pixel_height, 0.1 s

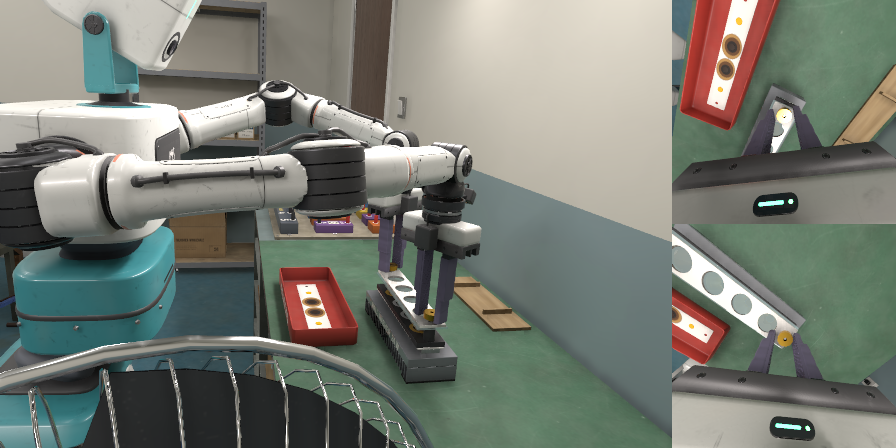R 183 362 795, 0 100 0, 64 0 -77, 32. L 139 363 1035, 0 100 0, 71 0 70, 35. Base. Camera 483, 1 26 97, 100 -5 0

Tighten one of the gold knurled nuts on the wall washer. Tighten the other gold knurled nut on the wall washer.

R430310121500500500490 L390263120500500500488 B500500500
